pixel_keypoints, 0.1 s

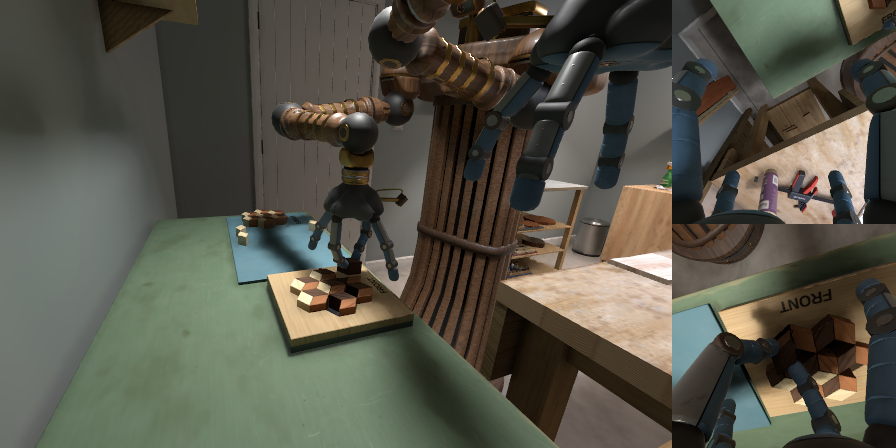R 33 81 721, -5 95 30, -63 21 -75, 23, tips 0 -22 178, 115 0 177, 0 21 178, -119 0 176. L 245 -43 315, -4 95 30, -59 -27 76, 195, tips 0 110 179, 110 0 179, 0 -110 179, -110 0 179. Base. Camera 377, 4 -95 -30

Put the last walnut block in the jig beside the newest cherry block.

R516480503516551495509556510t500511494i500500500m500484492r500500500 L772241500638416500882471499
